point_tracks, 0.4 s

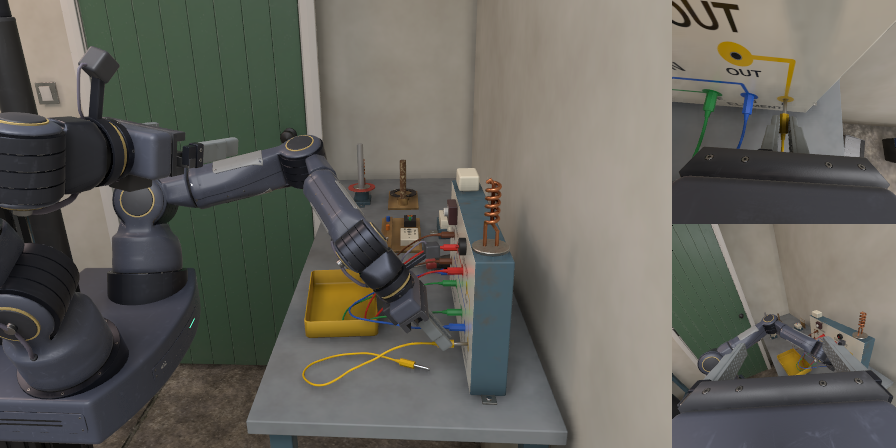R -181 -104 689, 42 -22 88, 90 22 -38, 110. L 187 200 978, 65 73 21, -11 36 -93, 12. Base. Camera 625, -5 -93 -36
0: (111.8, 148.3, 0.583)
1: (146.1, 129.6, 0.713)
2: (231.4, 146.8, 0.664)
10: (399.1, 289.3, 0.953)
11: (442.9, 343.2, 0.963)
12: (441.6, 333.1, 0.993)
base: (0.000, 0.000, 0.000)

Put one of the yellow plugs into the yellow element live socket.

0: (111.8, 148.1, 0.583)
1: (146.2, 129.6, 0.713)
2: (231.4, 146.7, 0.664)
10: (402.1, 289.4, 0.953)
11: (446.0, 341.1, 0.969)
12: (445.2, 334.7, 0.987)
